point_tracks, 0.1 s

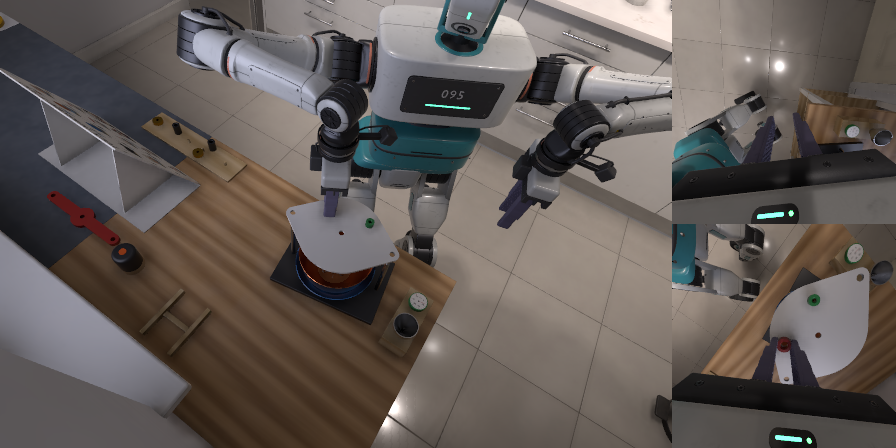R -13 -39 786, -8 53 84, -2 85 -53, 24. L 370 -20 822, -8 53 84, -32 79 -53, 34. Base. Camera 1647, 8 -53 -84
0: (333.6, 166.1, 0.685)
1: (329.2, 195.6, 0.798)
2: (328.6, 212.8, 0.774)
10: (534.0, 178.8, 0.721)
11: (503.9, 223.5, 0.808)
12: (505.9, 204.3, 0.836)
base: (0.000, 0.000, 0.000)

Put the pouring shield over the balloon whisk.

0: (333.3, 168.5, 0.691)
1: (328.8, 202.1, 0.797)
2: (328.6, 209.9, 0.786)
10: (534.1, 178.9, 0.721)
11: (504.0, 223.5, 0.808)
12: (506.0, 204.4, 0.837)
